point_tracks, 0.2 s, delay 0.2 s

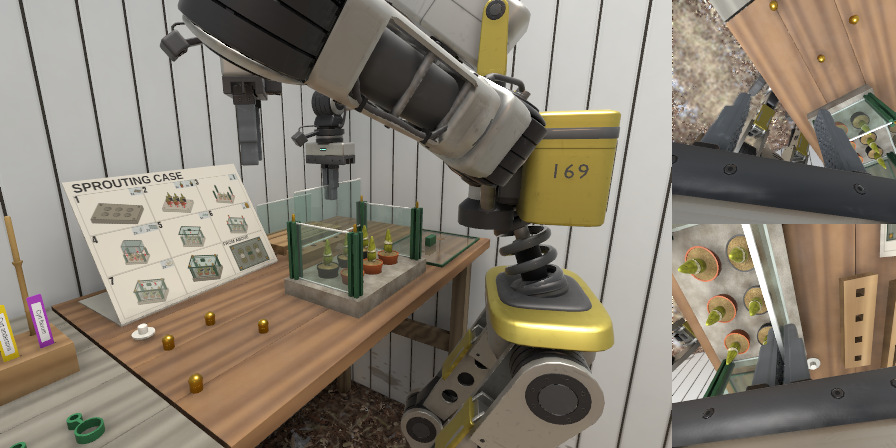R -12 -70 895, 2 97 25, -79 -13 59, 4. L -114 -95 512, 2 97 25, -13 -24 96, 64. Base. Camera 1156, -2 -97 -25
0: (328.6, 141.9, 0.865)
1: (333.9, 193.9, 0.888)
2: (326.1, 193.0, 0.902)
10: (244.2, 58.2, 0.483)
11: (253.7, 151.3, 0.553)
12: (248.4, 155.2, 0.472)
base: (0.000, 0.000, 0.000)

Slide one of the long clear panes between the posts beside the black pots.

0: (329.3, 165.0, 0.879)
1: (333.8, 215.6, 0.902)
2: (327.3, 214.6, 0.914)
10: (244.0, 58.2, 0.483)
11: (253.7, 151.3, 0.553)
12: (248.4, 155.3, 0.472)
